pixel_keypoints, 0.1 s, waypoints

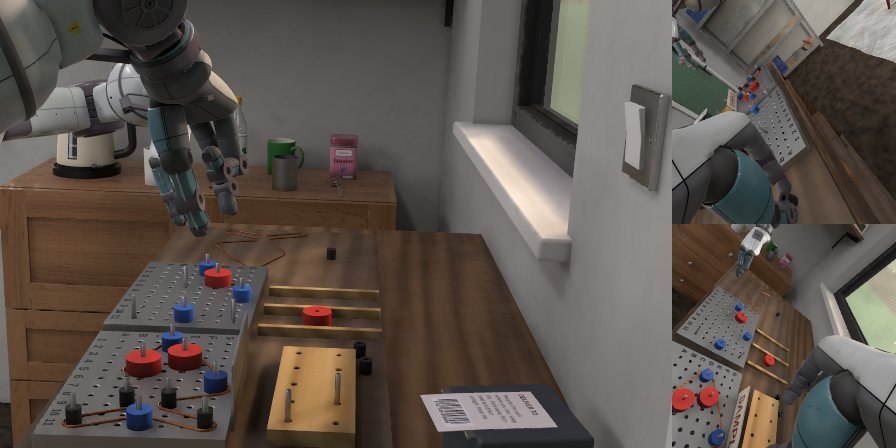R -126 -18 919, 17 96 23, 27 -27 92, 32, tips 21 22 153, 21 95 155, 8 54 92. L -262 -20 1514, 17 96 23, -2 -23 97, 1, tips 21 -42 153, 24 -73 155, 9 -54 82. Camera 463, 4 -97 -25

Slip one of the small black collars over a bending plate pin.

R351299500367482503385465498i500500500m500500500 L317379429334489428332492430t501493498i501506498m500499497
